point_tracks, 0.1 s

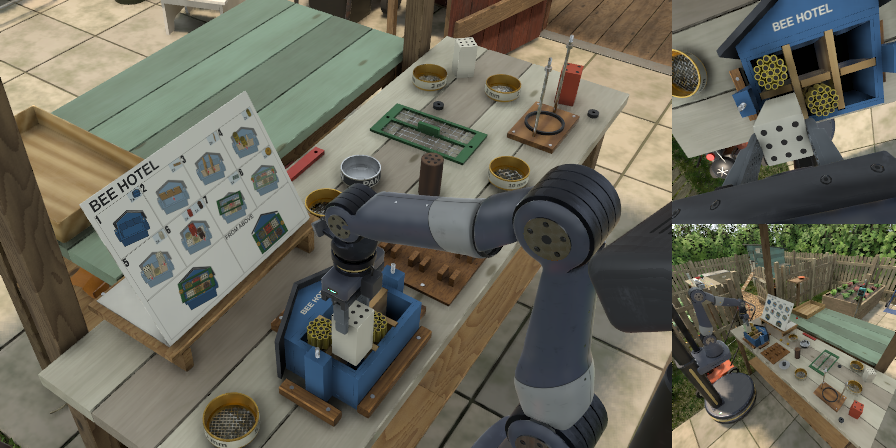R 28 150 1242, 0 74 67, 58 -55 60, 51. Base. Camera 1139, 0 -74 -67
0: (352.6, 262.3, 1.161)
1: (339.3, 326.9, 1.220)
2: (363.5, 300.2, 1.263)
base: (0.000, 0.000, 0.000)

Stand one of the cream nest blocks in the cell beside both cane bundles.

0: (352.1, 264.3, 1.164)
1: (339.9, 327.6, 1.225)
2: (362.2, 303.0, 1.264)
